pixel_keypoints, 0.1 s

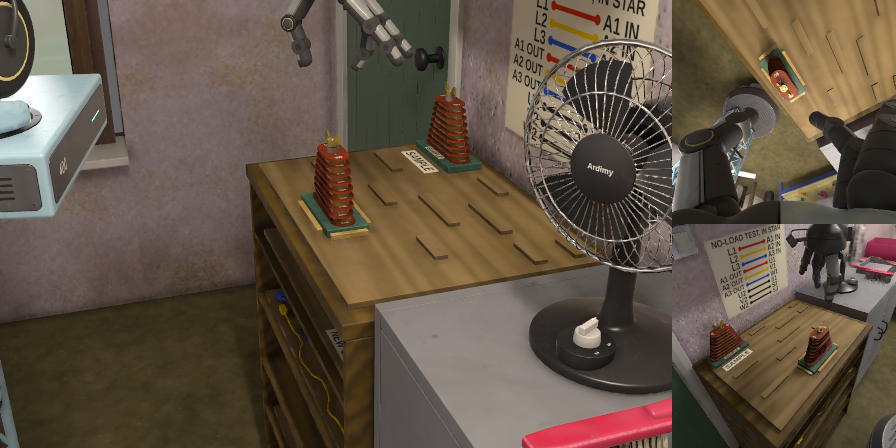R -8 -279 1400, 1 91 42, 93 14 -33, 69, tips 0 -47 176, 30 123 158, 0 45 178, -30 124 157. Camera 642, -1 -91 -42

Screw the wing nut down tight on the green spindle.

done
